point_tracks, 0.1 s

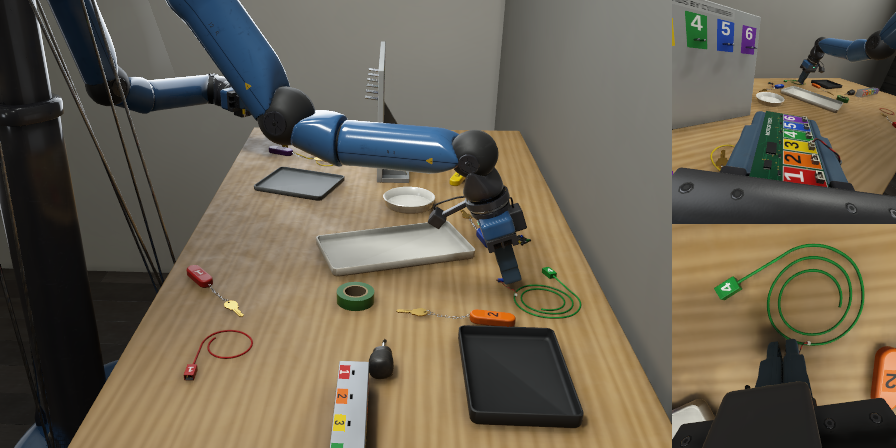R 292 82 1212, 35 85 39, -2 42 -91, 6. L -170 -289 1761, 70 30 -65, -72 30 -63, 37. Base. Camera 617, -1 -91 -42
0: (490.3, 210.4, 1.165)
1: (507.9, 268.4, 1.223)
2: (511.0, 275.9, 1.200)
10: (234.9, 95.0, 1.839)
11: (255.7, 106.2, 1.743)
12: (273.8, 101.8, 1.779)
base: (0.000, 0.000, 0.000)

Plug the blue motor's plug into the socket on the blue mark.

0: (481.9, 203.0, 1.165)
1: (500.5, 262.9, 1.219)
2: (501.7, 270.3, 1.195)
10: (234.8, 94.9, 1.839)
11: (257.4, 105.8, 1.747)
12: (272.0, 102.2, 1.776)
